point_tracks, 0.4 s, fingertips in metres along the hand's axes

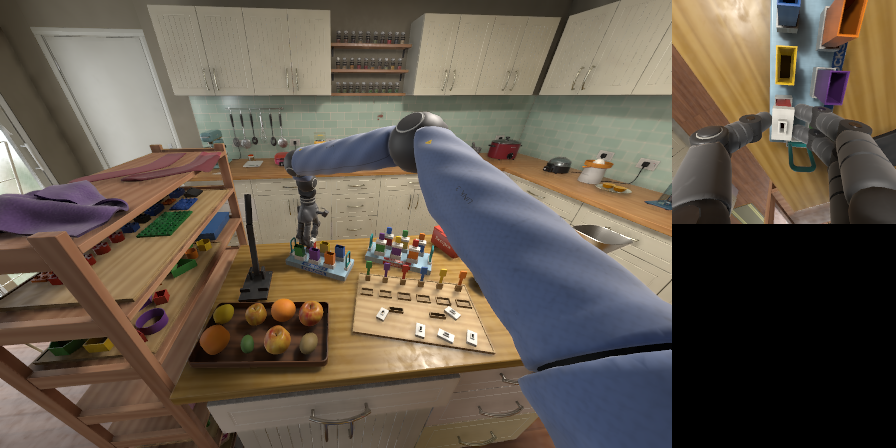R -111 68 974, 0 86 50, -40 46 -79, 26, tips 0 -27 176, 15 22 178, -15 21 177. Base. Head -5 30. Camera 640, 0 -87 -50
0: (307.8, 214.3, 0.913)
1: (312.1, 236.0, 0.992)
2: (306.9, 241.5, 0.956)
3 thumb: (0.000, -0.027, 0.176)
4 index: (0.015, 0.022, 0.178)
5 middle: (-0.015, 0.021, 0.177)
base: (0.000, 0.000, 0.000)
head: (-0.090, 0.515)

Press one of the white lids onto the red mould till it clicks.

0: (307.7, 214.7, 0.913)
1: (312.6, 235.7, 0.996)
2: (306.3, 242.5, 0.951)
3 thumb: (0.000, -0.030, 0.176)
4 index: (0.015, 0.028, 0.178)
5 middle: (-0.015, 0.031, 0.178)
head: (-0.088, 0.515)
